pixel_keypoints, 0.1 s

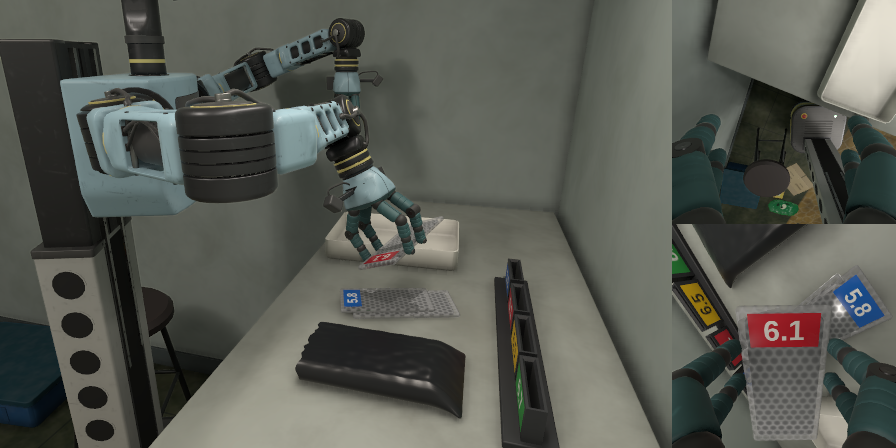R 93 36 766, 43 88 17, -66 18 73, 76, tips 19 -45 131, 19 47 131, -19 47 131, -19 -45 131. L 26 -249 1187, 0 94 33, 9 33 -94, 112, tips 19 66 131, 19 -66 131, -19 -66 131, -19 66 131. Base. Camera 412, 0 -94 -34

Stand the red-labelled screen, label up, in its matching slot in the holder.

R527431497588507504548537472t500506500i500490500m500492500r500509500 L509280511511358512506348510 B500500500
